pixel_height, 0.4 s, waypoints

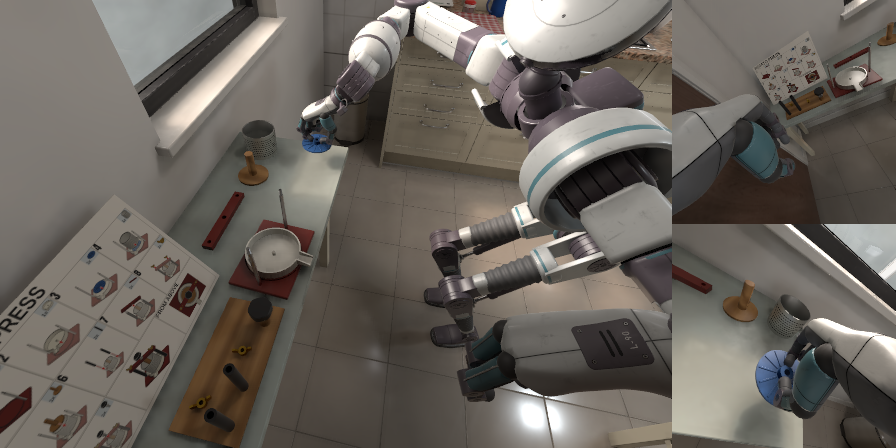R -51 640 892, 0 100 0, -93 0 37, 10, tips 24 36 133, 26 77 135, 9 56 79. L 203 383 94, 0 100 0, 100 0 -2, 28, tips 21 -34 153, 30 -82 155, 6 -82 154. Base. Camera 715, 2 77 64, 100 -2 0

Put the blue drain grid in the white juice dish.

R315137096500500500490t501505499i501495499m500500500 L504375331500500500499t500499500i500500500m500501500 B500500500
